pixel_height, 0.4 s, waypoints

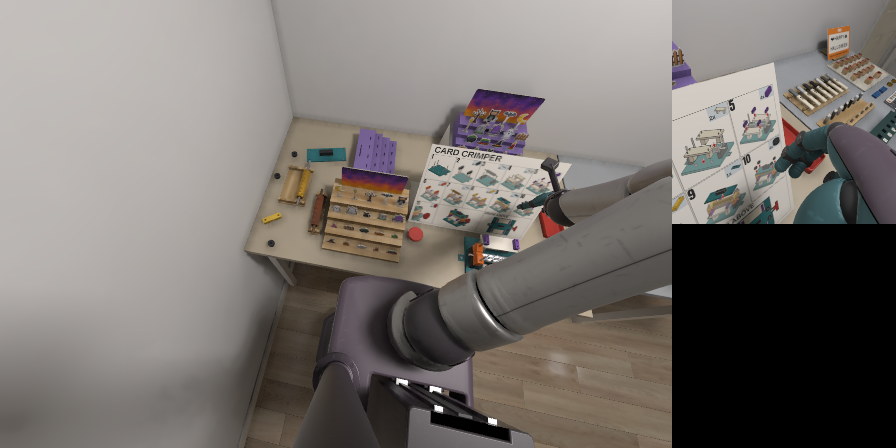R 573 639 369, -8 93 35, 96 -3 29, 53, tips 15 14 124, 23 80 125, 6 84 125, -10 40 67, -21 39 60. Base. Camera 880, 0 90 43, 100 0 0

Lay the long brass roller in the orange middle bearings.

R512155313495452497485t500506500i500492500m500489500r500500499l500500500
